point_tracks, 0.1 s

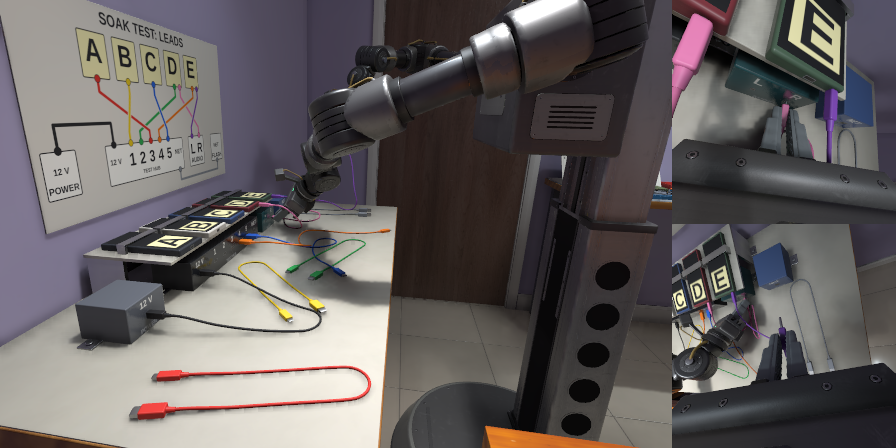R -13 -258 1192, -45 89 4, 15 3 99, 8. L -162 -24 1079, -63 50 59, 18 -64 74, 8. Base. Camera 321, 2 -96 -29
0: (348.2, 106.3, 1.187)
1: (330.2, 139.7, 1.178)
2: (331.6, 141.9, 1.205)
10: (302.7, 191.2, 1.008)
11: (279.5, 211.5, 1.089)
12: (276.7, 217.7, 1.068)
base: (0.000, 0.000, 0.000)

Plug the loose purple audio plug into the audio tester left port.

0: (348.1, 106.4, 1.187)
1: (330.3, 140.2, 1.182)
2: (331.3, 141.7, 1.202)
10: (296.8, 192.6, 1.012)
11: (272.9, 212.8, 1.089)
12: (270.8, 217.3, 1.075)
